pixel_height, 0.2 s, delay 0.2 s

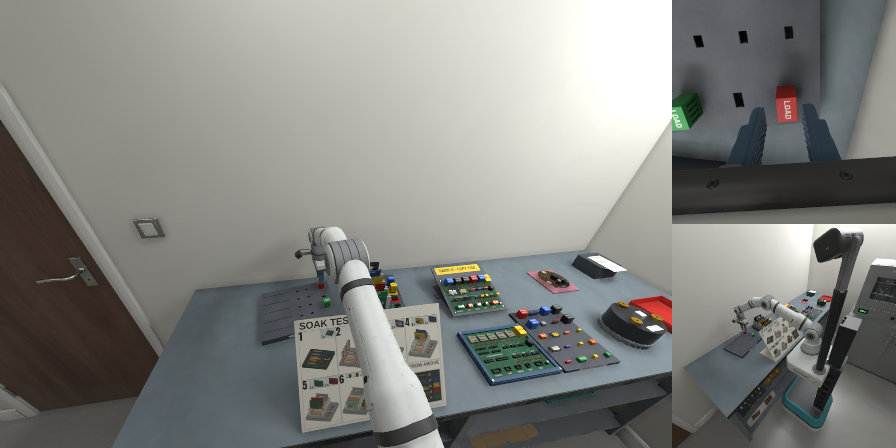R -70 705 757, 0 100 0, -28 0 96, 32. Base. Camera 791, 0 49 87, 100 0 0

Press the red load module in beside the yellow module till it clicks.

R320279070500500500500 B500500500
